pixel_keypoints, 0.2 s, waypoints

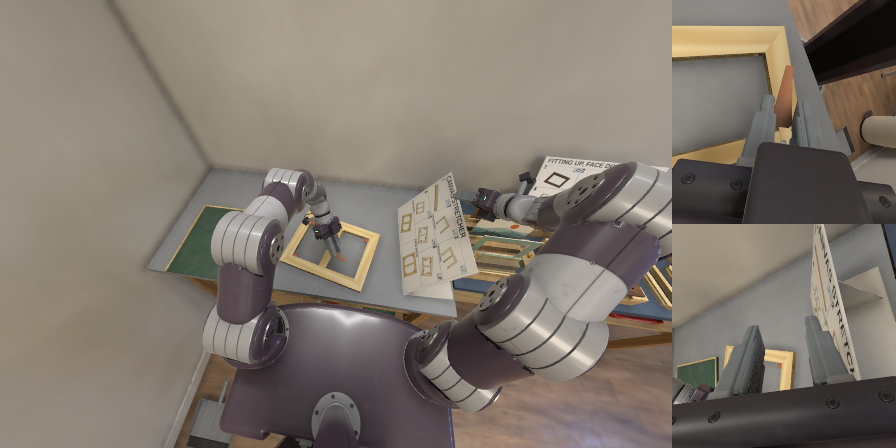R 400 -80 697, -28 -27 92, 86 35 36, 40. L -2 101 835, 30 90 32, -64 44 -63, 19. Base. Camera 881, 0 -56 -83

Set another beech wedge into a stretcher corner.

R663471500 L498494504502540512507537493 B500500500
